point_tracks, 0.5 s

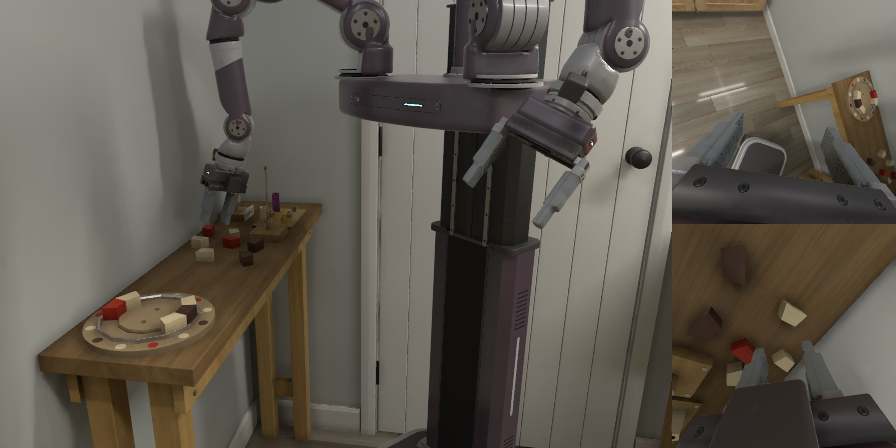R -283 -15 1301, -29 92 25, -74 -5 -67, 44. L 218 -35 708, -56 82 10, -70 -53 49, 94. Base. Camera 463, -1 -95 -30
0: (226.8, 168.3, 1.270)
1: (226.3, 217.5, 1.322)
2: (202.2, 215.9, 1.279)
10: (561.4, 116.3, 0.696)
11: (469.0, 173.8, 0.735)
12: (544.5, 218.9, 0.680)
base: (0.000, 0.000, 0.000)

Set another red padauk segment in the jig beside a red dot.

0: (229.7, 170.2, 1.324)
1: (238.8, 215.8, 1.384)
2: (218.7, 220.5, 1.335)
10: (561.3, 116.1, 0.696)
11: (468.9, 173.6, 0.736)
12: (544.4, 218.6, 0.680)
